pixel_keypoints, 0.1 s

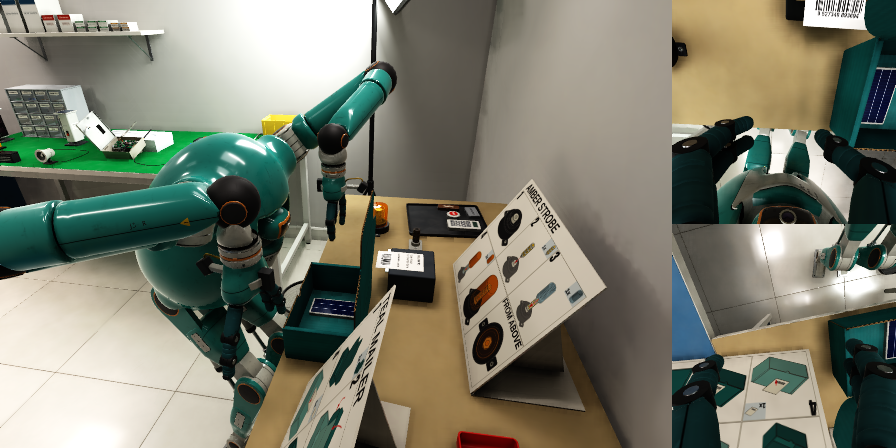R -132 178 624, 2 88 47, 33 -45 83, 126, tips 0 -75 146, 12 74 147, -12 74 147. L -3 8 1010, 2 88 48, -18 48 -86, 65, tips 0 42 145, 12 -41 147, -12 -41 147. Base. Camera 615, -2 -88 -48

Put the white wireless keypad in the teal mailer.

R408571500393713500439620500t500500500i500500500m500500500 L507430541504503537509479541t500501500m500499500 B500500500
